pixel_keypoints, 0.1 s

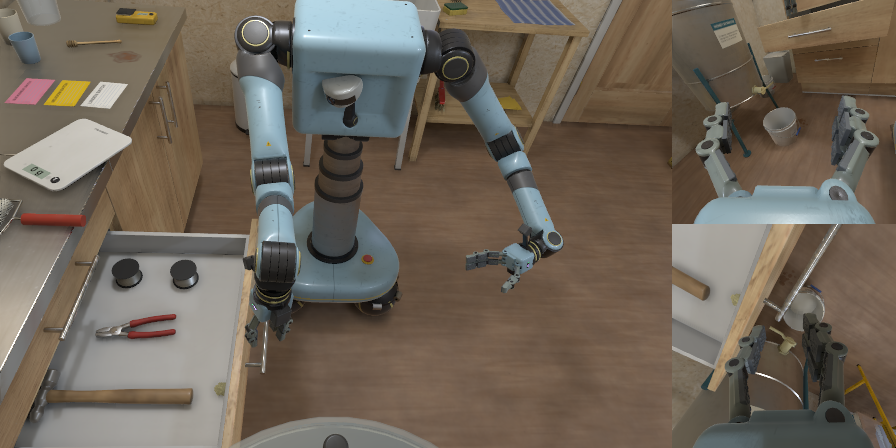R -144 228 924, -20 71 67, 81 -28 53, 43. L 381 136 1172, -87 36 -34, -48 -44 76, 104. Camera 1550, 8 -69 -72

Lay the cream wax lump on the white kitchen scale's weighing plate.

R414611468400681467424653475 L679550500
